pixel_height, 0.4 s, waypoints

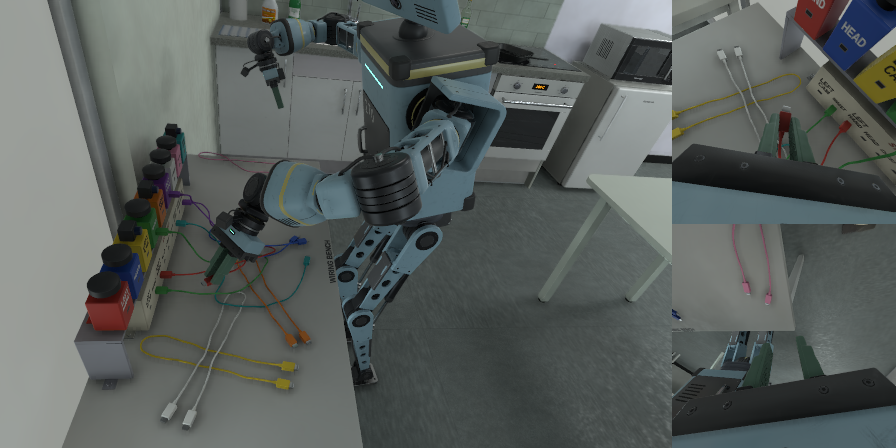R -124 592 1410, 37 91 -21, -13 27 95, 34. L -178 659 622, -45 78 -43, -70 -1 72, 15. Base. Camera 798, 8 62 78, 99 -13 0

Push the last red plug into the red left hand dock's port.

R279103205500500500500 L203294153499550501485 B500500500
